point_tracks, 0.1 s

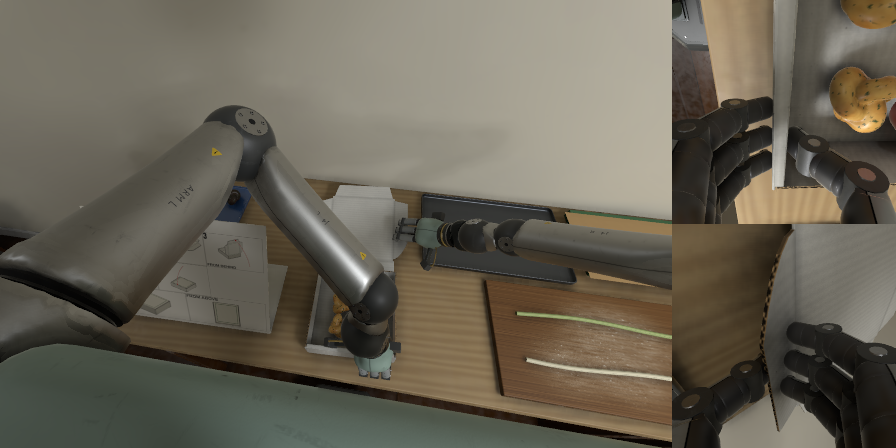R 195 25 830, -50 -1 86, -83 -28 -49, 2, tips 0 -12 143, 23 11 144, 0 7 146, -23 3 144. L 95 294 642, 21 53 82, 15 -85 51, 4, tips 0 7 144, 23 -15 146, 0 -14 146, -23 -13 146. Base. Head 9 54. Camera 747, 0 -58 -82
0: (434.8, 233.2, 0.727)
1: (404.4, 232.5, 0.836)
2: (399.0, 230.5, 0.825)
3: (0.000, -0.012, 0.143)
4: (0.023, 0.011, 0.144)
5: (0.000, 0.007, 0.146)
6: (-0.023, 0.003, 0.144)
10: (371.3, 343.1, 0.543)
11: (377.2, 347.0, 0.648)
12: (376.5, 358.5, 0.636)
13: (0.000, 0.007, 0.144)
14: (0.023, -0.015, 0.146)
15: (0.000, -0.014, 0.146)
16: (-0.023, -0.013, 0.146)
base: (0.000, 0.000, 0.000)
head: (0.150, 0.950)

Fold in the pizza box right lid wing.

0: (434.6, 239.1, 0.720)
1: (404.4, 233.4, 0.829)
2: (399.4, 232.1, 0.819)
3: (0.000, 0.006, 0.133)
4: (0.023, 0.004, 0.142)
5: (0.000, -0.008, 0.139)
6: (-0.023, -0.008, 0.139)
10: (374.9, 343.3, 0.549)
11: (377.5, 347.7, 0.654)
12: (376.8, 357.1, 0.644)
13: (0.000, -0.014, 0.131)
14: (0.023, 0.000, 0.140)
15: (0.000, -0.002, 0.140)
16: (-0.023, 0.000, 0.141)
